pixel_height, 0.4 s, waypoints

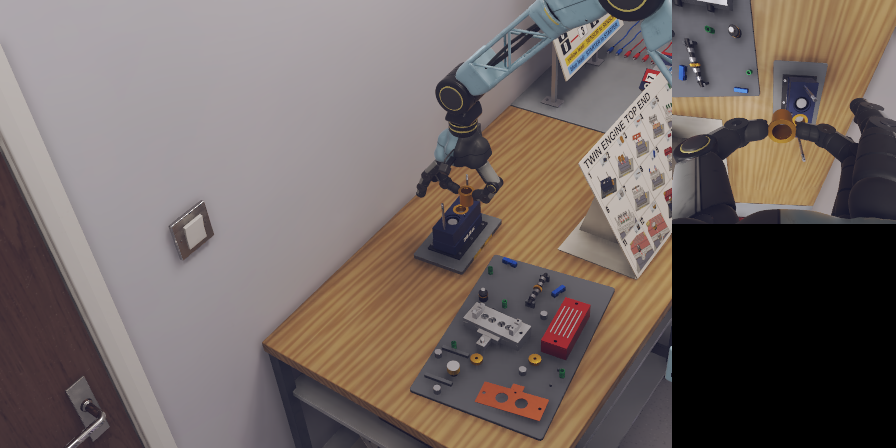R 111 1247 1514, -2 100 2, -82 -3 57, 31, tips 0 -31 158, 30 95 176, 0 23 159, -30 95 176. Camera 1424, -9 65 76, 99 14 0

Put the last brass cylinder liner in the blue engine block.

R449204129501500501485t500504498i500500500m500492497r500500500
